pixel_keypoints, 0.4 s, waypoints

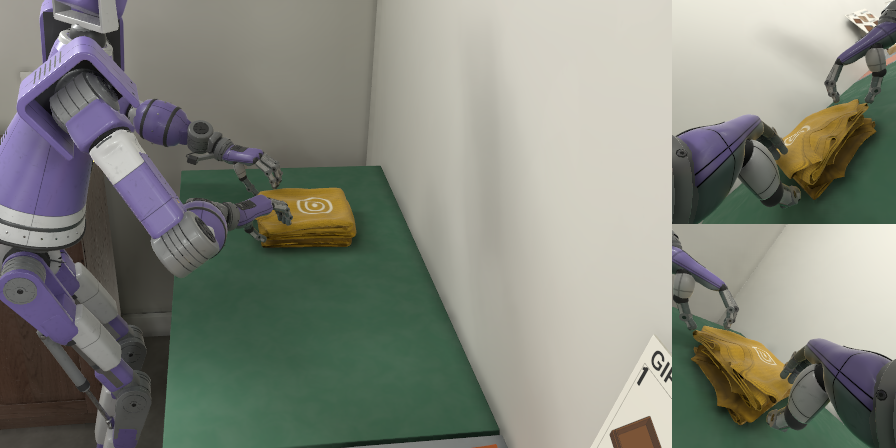R -153 8 1809, 42 55 73, 67 -73 16, 49, tips 15 15 125, 21 79 125, 4 79 125, -12 80 121. L -188 -95 1996, 50 83 24, -78 32 53, 50, tips 15 -15 124, 21 -80 125, 4 -79 125, -13 -80 121. Base. Camera 985, 4 -87 -50

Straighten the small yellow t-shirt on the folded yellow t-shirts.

R420460507434520507456485507t500501500i500500500m499500500r500498500 L413388498429453497446441499t500500500i500501500m500500500r500502500 B500500500
